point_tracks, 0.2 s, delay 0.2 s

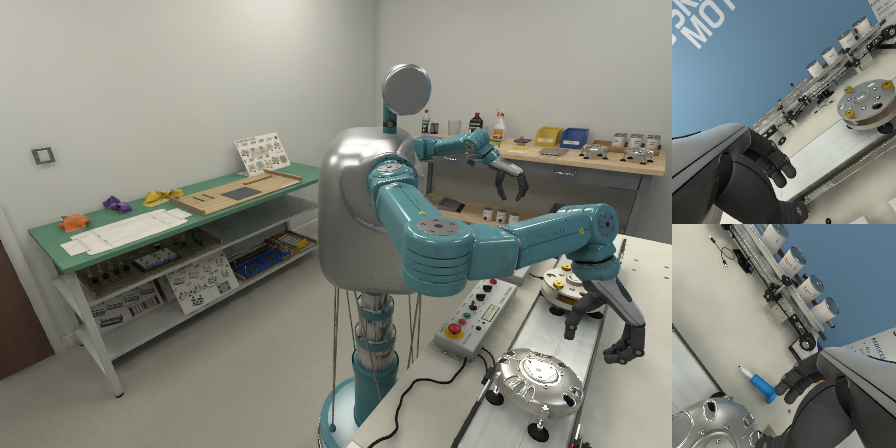R 452 212 622, -24 88 42, 81 42 -42, 48, tips 15 15 124, 24 78 126, 7 79 125. L 595 -94 1192, 19 93 31, -82 -2 57, 26, tips 15 -26 125, 24 -67 125, 6 -67 125. Base. Camera 739, -4 -91 -41
0: (629.5, 288.6, 0.571)
1: (568.8, 331.9, 0.636)
2: (611.5, 353.5, 0.608)
3: (0.015, 0.015, 0.124)
4: (0.024, 0.078, 0.126)
5: (0.007, 0.079, 0.125)
10: (508.7, 160.7, 1.154)
11: (502.5, 195.6, 1.205)
12: (517.5, 195.3, 1.179)
13: (0.015, -0.026, 0.125)
14: (0.024, -0.067, 0.125)
15: (0.006, -0.067, 0.125)
base: (0.000, 0.000, 0.000)

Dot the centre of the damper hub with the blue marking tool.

done
